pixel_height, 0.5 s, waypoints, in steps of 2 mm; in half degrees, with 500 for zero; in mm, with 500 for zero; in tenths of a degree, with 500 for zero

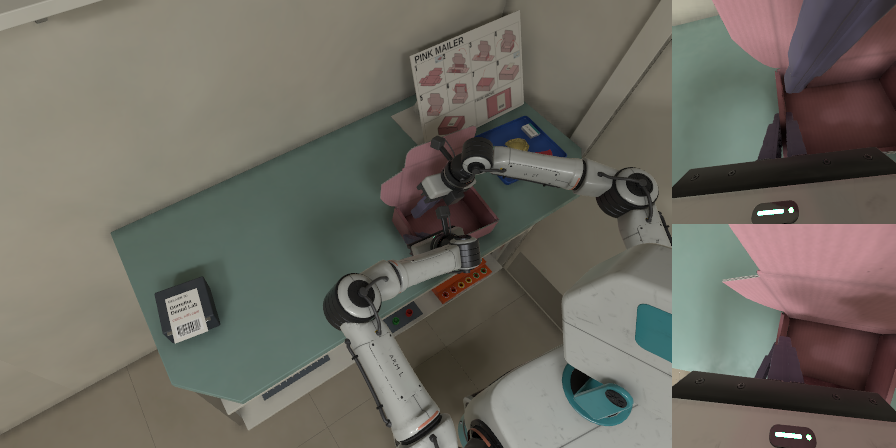R 214 939 622, -32 94 8, 85 25 46, 0. L 204 1012 588, -28 76 58, 90 0 43, 9. Base. Camera 1902, 0 85 53, 100 0 0

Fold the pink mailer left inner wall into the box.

R409213479493498501500 L410237445500500499497 B500500500
